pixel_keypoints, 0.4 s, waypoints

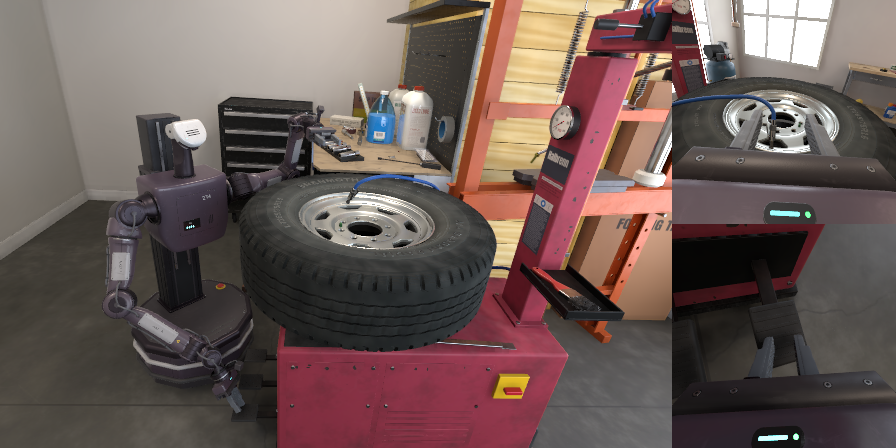R -353 663 1366, 45 89 11, -13 19 -97, 25. L -19 -312 1427, 42 50 -76, -90 11 -42, 54. Camera 1398, 6 -90 -43

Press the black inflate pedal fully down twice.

R375706482396738495387759469 L482362500
